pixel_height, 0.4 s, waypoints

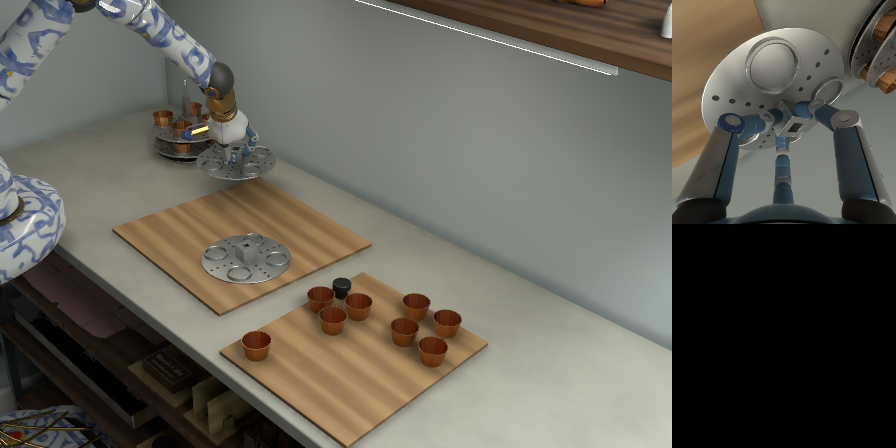R -203 805 1684, 7 88 47, 13 -48 87, 23, tips 0 -10 144, 21 10 146, -22 10 146. Base. Camera 917, 2 50 86, 100 -4 0

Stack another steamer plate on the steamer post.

R218113179500465500485t500520487i465486475m536485475 B500500500
